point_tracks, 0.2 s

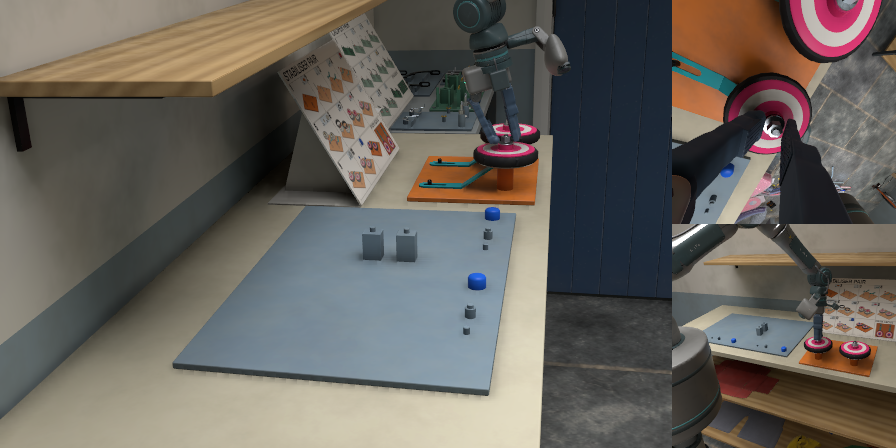R 340 -173 1649, 30 91 30, 95 -27 -13, 25. Base. Camera 536, -5 -94 -34
0: (495.3, 74.4, 1.614)
1: (499.1, 137.0, 1.652)
2: (521.6, 130.5, 1.647)
base: (0.000, 0.000, 0.000)

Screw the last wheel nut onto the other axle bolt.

0: (496.6, 75.1, 1.604)
1: (499.8, 137.5, 1.647)
2: (518.7, 128.8, 1.658)
